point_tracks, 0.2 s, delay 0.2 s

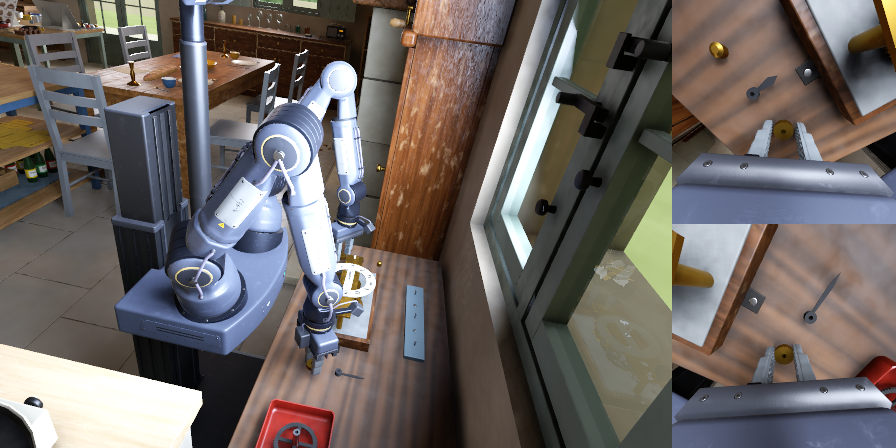R -52 314 923, -12 86 50, 45 49 -75, 25. L 20 99 1309, -12 86 50, -76 25 -60, 33. Base. Camera 750, 12 -86 -50
0: (316.9, 323.1, 0.863)
1: (307.9, 354.9, 0.940)
2: (316.0, 370.0, 0.906)
10: (346.1, 221.8, 1.249)
11: (334.8, 256.5, 1.293)
12: (347.3, 251.7, 1.325)
base: (0.000, 0.000, 0.000)

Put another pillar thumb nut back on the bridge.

0: (317.1, 321.5, 0.861)
1: (310.2, 357.6, 0.929)
2: (313.9, 364.2, 0.914)
10: (346.6, 220.6, 1.247)
11: (339.3, 253.9, 1.301)
12: (344.0, 252.1, 1.313)
